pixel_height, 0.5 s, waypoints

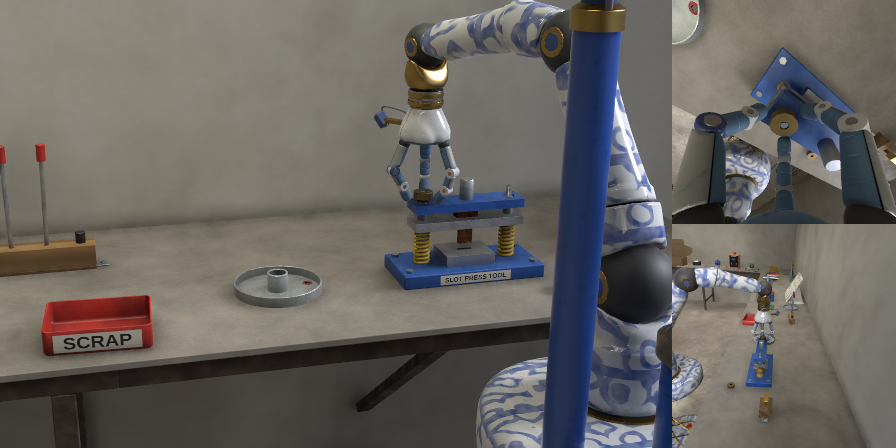R 152 500 1680, 0 100 0, 92 0 39, 45, tips 0 -30 146, 26 15 147, -26 15 146. Base. Camera 657, 0 32 95, 100 0 0

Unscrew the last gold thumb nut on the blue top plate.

R422190157500608500489t500507499i492495498m507496499 B499500500
